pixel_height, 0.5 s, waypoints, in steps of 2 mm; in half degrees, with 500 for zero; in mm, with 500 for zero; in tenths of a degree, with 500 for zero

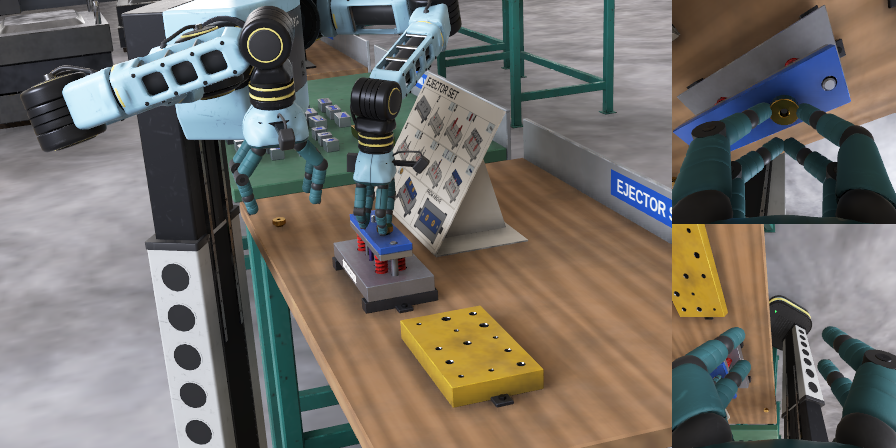R -109 404 1261, -3 99 14, -97 0 -25, 70, tips 19 -44 131, 19 43 131, -19 43 131, -19 -43 131. L 20 574 1587, -8 100 2, -24 0 -97, 21, tips 18 18 131, 19 -19 131, -19 -7 127, -19 7 126. Base. Camera 1521, -3 34 94, 100 8 0

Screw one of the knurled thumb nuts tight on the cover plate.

R280193559500500500501t500500500i500500500m500500500r500499500 L382218474500644501485t500490496i500515494m500502499r500498499 B500500500
